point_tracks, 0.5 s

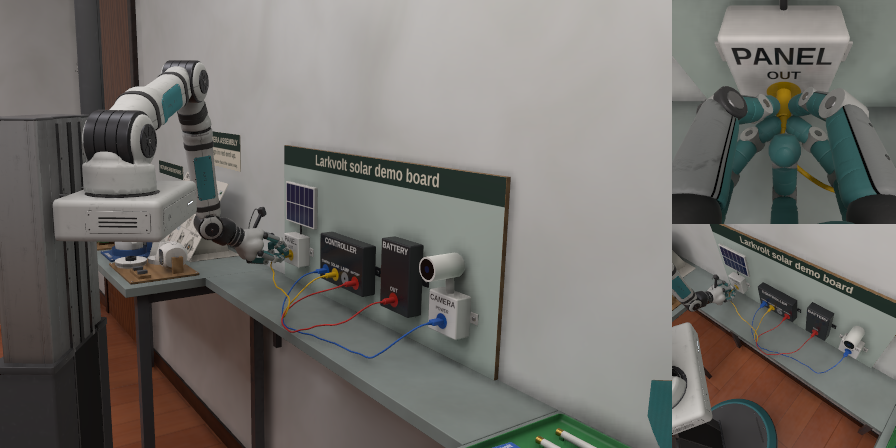R -166 97 1937, 74 38 55, -2 83 -55, 17, tips 0 -20 146, 19 -6 147, 6 5 143, 13 -17 93, -7 -5 142. Base. Camera 567, 1 -98 -19
0: (246.2, 241.0, 1.871)
1: (279.5, 250.3, 1.948)
2: (278.8, 261.0, 1.927)
3: (0.000, -0.020, 0.146)
4: (0.019, -0.006, 0.147)
5: (0.006, 0.005, 0.143)
6: (0.013, -0.017, 0.093)
7: (-0.007, -0.005, 0.142)
base: (0.000, 0.000, 0.000)

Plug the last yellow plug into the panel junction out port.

0: (245.6, 241.1, 1.870)
1: (279.0, 249.3, 1.948)
2: (278.1, 262.2, 1.924)
4: (0.019, -0.007, 0.147)
5: (0.014, 0.016, 0.142)
7: (-0.019, -0.009, 0.142)
base: (0.000, 0.000, 0.001)
